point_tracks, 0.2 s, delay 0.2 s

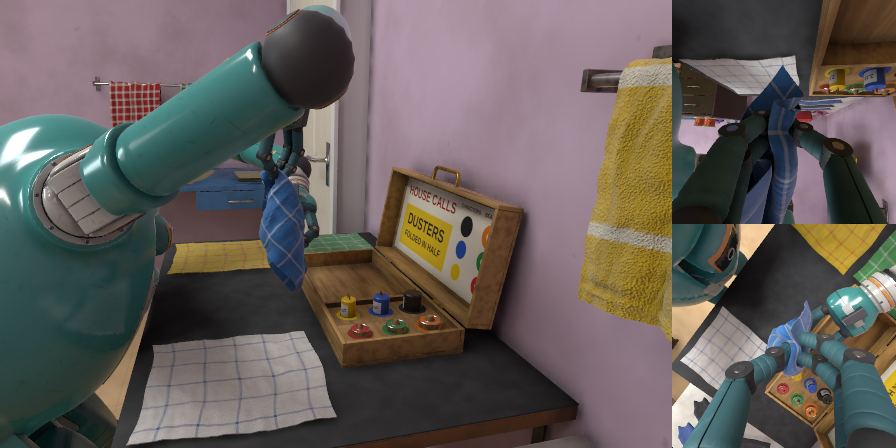R -114 -92 835, -24 88 42, 55 -24 80, 0, tips 0 4 144, 12 23 145, -12 19 145. L -79 41 900, 5 71 -70, 100 1 8, 0, tips 0 8 147, 12 -6 148, -12 -4 148. Base. Camera 413, 2 -97 -25
0: (284.3, 106.4, 0.785)
1: (267.9, 172.8, 0.827)
2: (275.3, 171.2, 0.843)
3: (0.000, 0.004, 0.144)
4: (0.012, 0.023, 0.145)
5: (-0.012, 0.019, 0.145)
10: (294.4, 202.1, 0.984)
11: (299.2, 244.3, 0.901)
12: (288.8, 244.2, 0.899)
13: (0.000, 0.008, 0.147)
14: (0.012, -0.006, 0.148)
15: (-0.012, -0.004, 0.148)
base: (0.000, 0.000, 0.000)

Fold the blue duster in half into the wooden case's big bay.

0: (285.9, 110.1, 0.795)
1: (269.8, 176.9, 0.830)
2: (274.8, 174.9, 0.848)
3: (0.000, 0.005, 0.143)
4: (0.012, 0.023, 0.146)
5: (-0.012, 0.018, 0.145)
10: (291.6, 196.7, 0.994)
11: (296.9, 240.6, 0.917)
12: (286.7, 240.6, 0.915)
13: (0.000, -0.001, 0.143)
14: (0.012, 0.000, 0.145)
15: (-0.012, 0.005, 0.145)
base: (0.000, 0.000, 0.001)
